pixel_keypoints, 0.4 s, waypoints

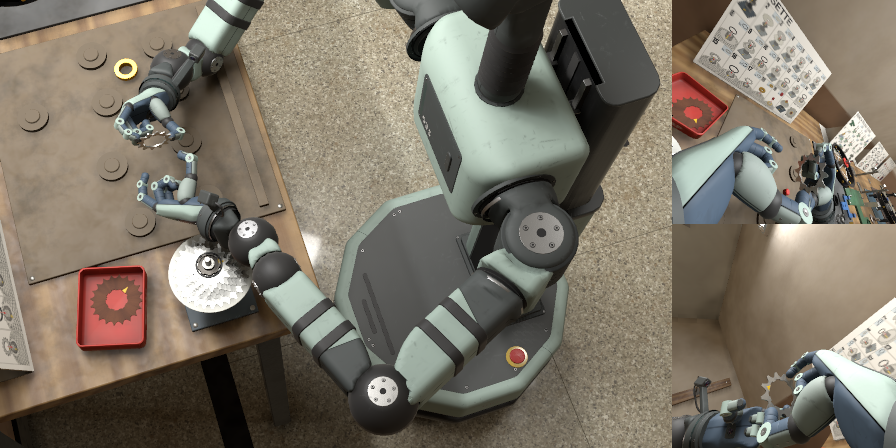R -269 -124 1559, 43 74 -52, -81 7 -58, 29, tips 13 11 91, 13 69 92, 5 38 54, -8 36 48. L -258 -89 1551, -32 -88 35, 83 -44 -35, 38, tips 13 -5 96, 13 -75 97, 5 -36 62, -8 -34 55. Base. Camera 2453, 1 -37 -93

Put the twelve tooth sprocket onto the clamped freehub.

R295295500330374497310376503t500504499i501495499m500500500r500500500 L349518499342399500315423499t500500499i500500500m500500500r500500500 B500500500
